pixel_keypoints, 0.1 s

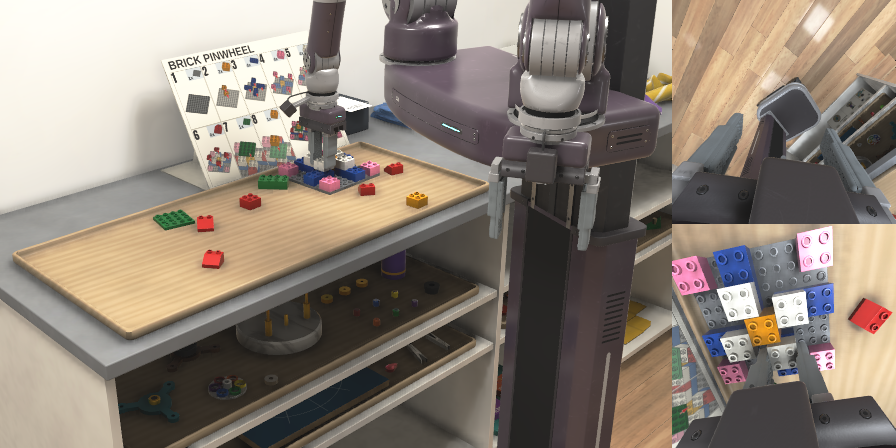R -29 -139 2017, 0 91 41, 72 28 -63, 30. L 246 9 1121, 1 92 39, -94 -13 32, 94. Base. Camera 742, -1 -92 -40

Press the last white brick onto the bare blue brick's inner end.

R485325500483403496489406505 L709368500 B500500500
